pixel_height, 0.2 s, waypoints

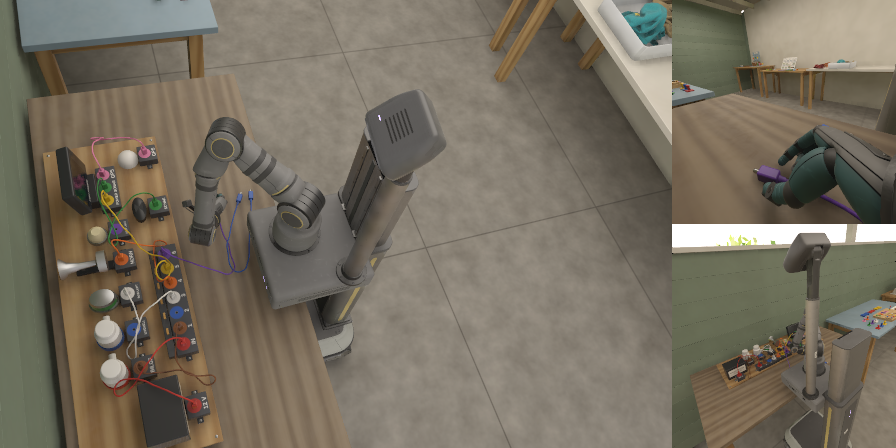R -132 1539 881, -45 68 57, 80 2 60, 16, tips 13 19 104, 13 59 105, 5 37 63. Base. Camera 1556, 15 87 47, 98 -17 0

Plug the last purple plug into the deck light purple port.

R206199013500500500501t500500500i500500500m500500500 B500500500
